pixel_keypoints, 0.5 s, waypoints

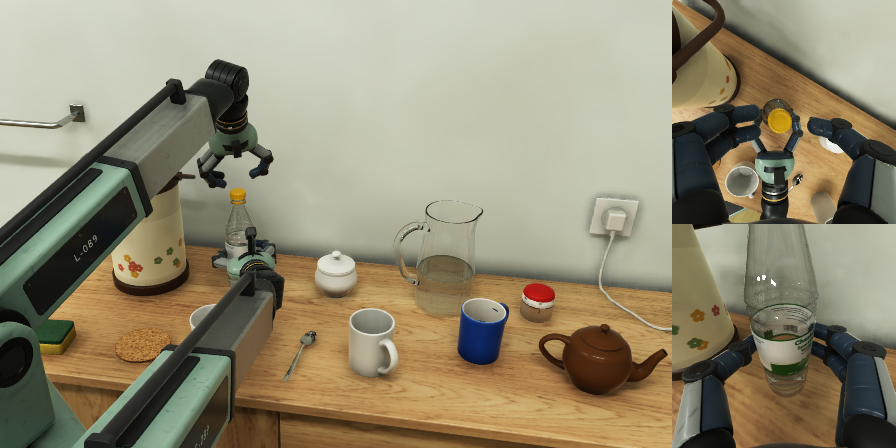R -196 57 1384, -30 -25 92, 95 -12 28, 52, tips 0 -35 144, 12 35 146, -12 35 146. L -194 -87 1323, -4 64 77, 96 -20 21, 46, tips 0 32 130, 12 -31 131, -12 -31 131. Camera 779, 2 -89 -46

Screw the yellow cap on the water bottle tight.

R416566500391542502418537499t500532490i500474493m500474493 L400364534415440519390458490t500501500i500500500m500499500
